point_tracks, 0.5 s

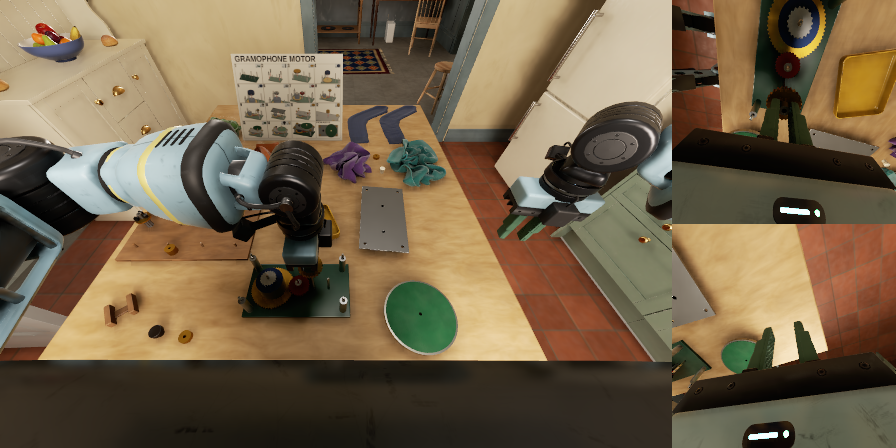R 359 17 452, 0 62 79, 99 12 -10, 28. L -51 74 436, 0 61 79, 0 -79 61, 14. Base. Head 0 52. Camera 533, 0 -62 -79
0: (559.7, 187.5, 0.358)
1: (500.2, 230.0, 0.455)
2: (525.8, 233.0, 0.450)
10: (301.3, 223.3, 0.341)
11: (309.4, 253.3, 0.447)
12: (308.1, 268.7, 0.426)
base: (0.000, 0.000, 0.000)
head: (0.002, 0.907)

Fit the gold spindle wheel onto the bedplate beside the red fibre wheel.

0: (559.2, 187.8, 0.358)
1: (500.0, 230.3, 0.455)
2: (525.5, 233.2, 0.450)
10: (305.9, 246.4, 0.395)
11: (312.1, 269.3, 0.499)
12: (311.3, 281.6, 0.482)
